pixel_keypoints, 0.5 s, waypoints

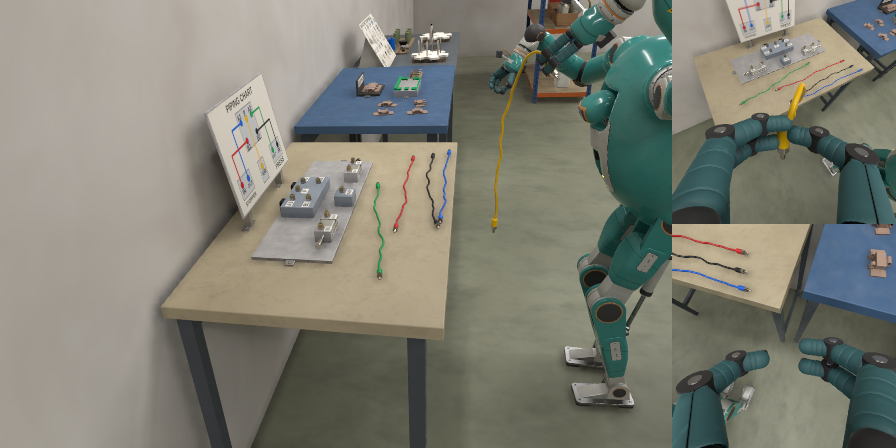R 585 -486 2018, -51 79 34, -14 -47 87, 28, tips 0 -23 130, 12 22 131, -12 22 131. L 417 -313 1088, -46 43 78, 68 -39 62, 0, tips 0 11 130, 12 0 131, -12 -11 131. Base. Camera 1604, -8 -88 -48

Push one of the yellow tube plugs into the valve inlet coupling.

R677259500660305497654299502t500499500i500500500m500501500 L757200500708264498706266502t500478483i500517486m500520488 B500500500
